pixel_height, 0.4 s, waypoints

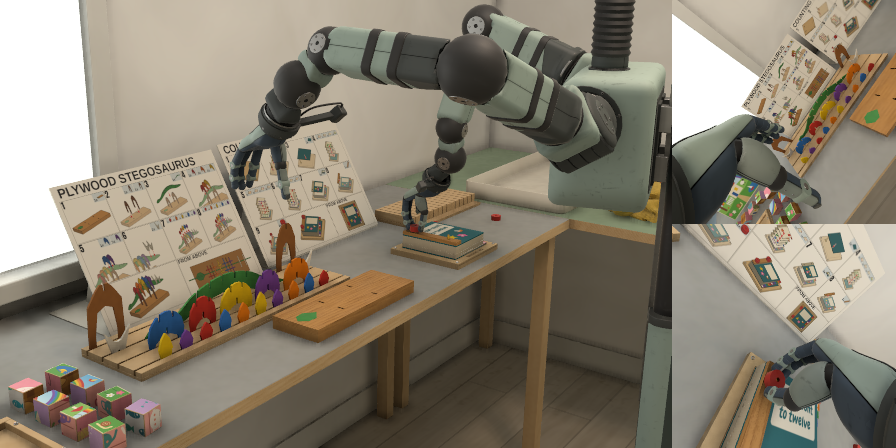R 185 622 2002, 1 100 -2, -60 2 80, 18, tips 12 22 104, 21 53 106, 5 53 105, -8 35 47. L -113 369 1391, 0 100 -1, 68 -1 -73, 81, tips 13 10 103, 18 -89 104, 3 -89 105, -11 -90 102. Base. Camera 694, 0 30 96, 100 0 0

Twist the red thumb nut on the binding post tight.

R414225071502601498485t503514496i498490497m500494498r500500500 L265187325 B500500500
